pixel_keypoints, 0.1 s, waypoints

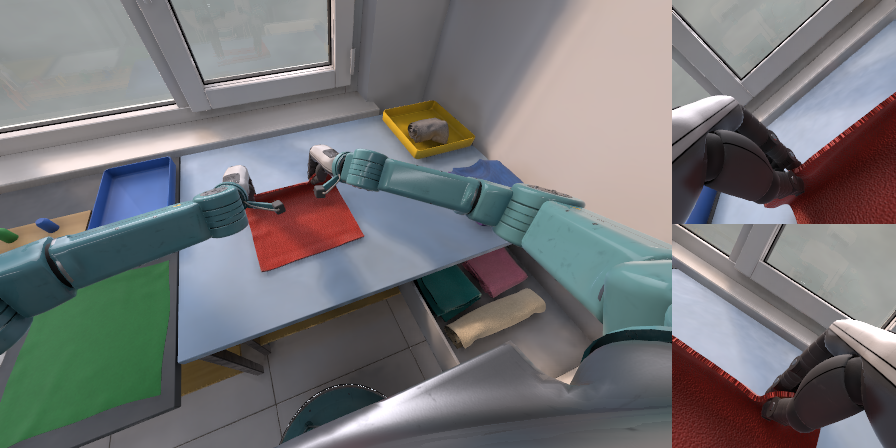R -61 -124 640, -35 34 87, -36 -91 21, 0, tips 15 36 125, 19 49 125, 4 47 125. L -212 -72 604, -6 25 97, 31 92 -22, 0, tips 13 -38 125, 21 -52 126, 4 -50 125. Base. Head -20 54. Camera 1205, 0 -58 -81

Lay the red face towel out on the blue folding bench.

R495417502478440512476429503t502519493i500487494m500495498 L405457500417469510415457500t503480492i499515494m501506497 B500500500 E503498
